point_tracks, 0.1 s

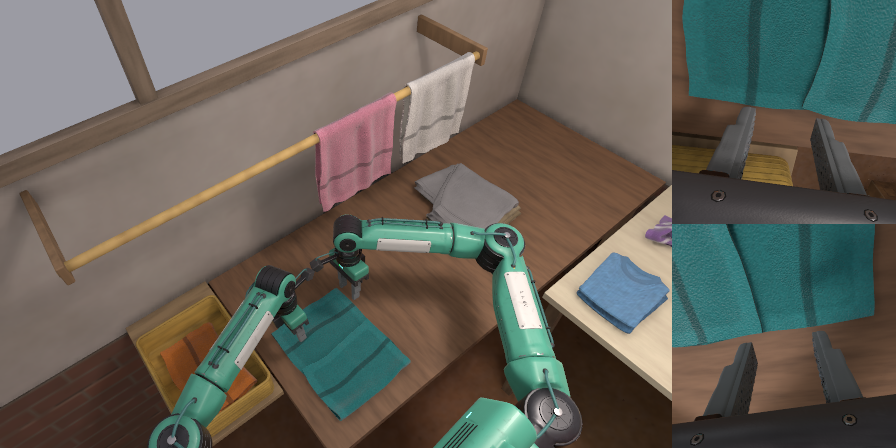R 36 177 1316, 4 74 67, -61 -52 60, 44. L -104 273 1244, 16 66 73, 62 51 -60, 44. Base. Camera 1258, -4 -65 -76
0: (347.4, 257.4, 1.235)
1: (355.7, 294.8, 1.297)
2: (341.0, 280.8, 1.335)
10: (283.6, 303.7, 1.156)
11: (301.8, 336.9, 1.224)
12: (287.7, 320.9, 1.263)
base: (0.000, 0.000, 0.000)

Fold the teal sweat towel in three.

0: (346.9, 255.3, 1.230)
1: (353.2, 291.1, 1.299)
2: (338.5, 276.1, 1.334)
10: (282.8, 301.7, 1.151)
11: (298.9, 333.2, 1.227)
12: (284.7, 316.2, 1.262)
